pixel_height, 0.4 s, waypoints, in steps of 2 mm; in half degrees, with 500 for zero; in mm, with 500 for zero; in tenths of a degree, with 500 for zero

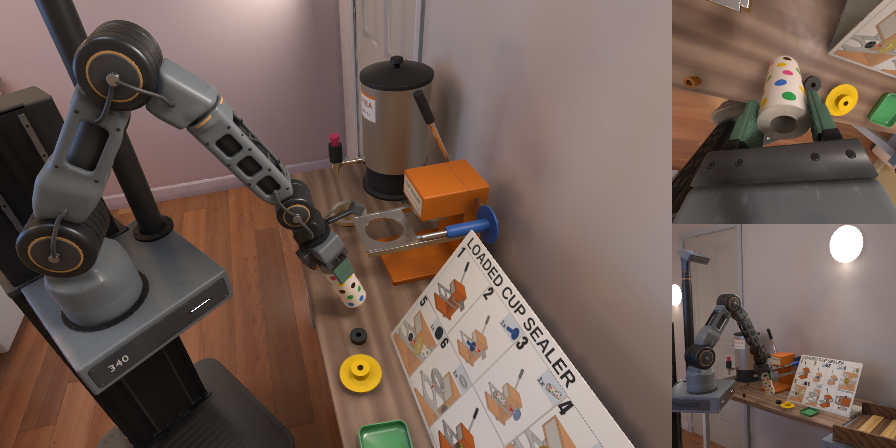R -42 632 629, 33 94 6, 61 -17 -77, 53. Base. Camera 1585, -4 63 77, 100 6 0

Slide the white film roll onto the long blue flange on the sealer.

R337266481493478474492 B500500500
